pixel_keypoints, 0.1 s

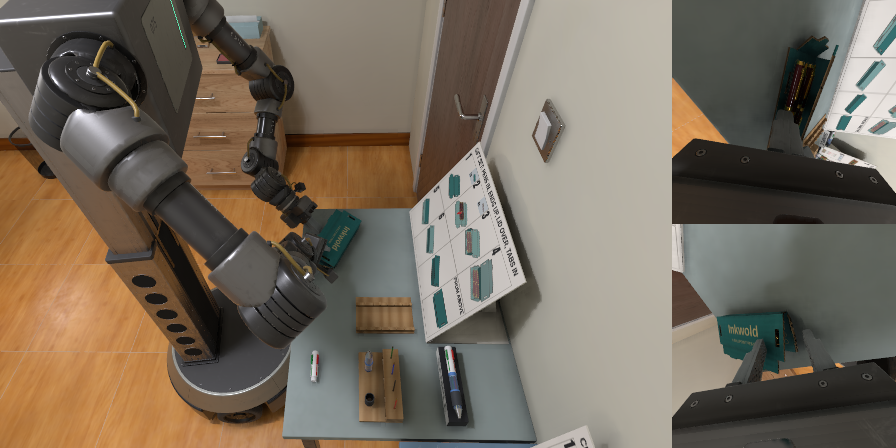R -39 95 1096, 29 14 95, -35 94 -3, 52. L -37 31 1171, 71 66 24, 55 -30 -78, 0. Camera 923, -3 -66 -75

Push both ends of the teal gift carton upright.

R469547500489534500481568500 L457458512489499516485502516
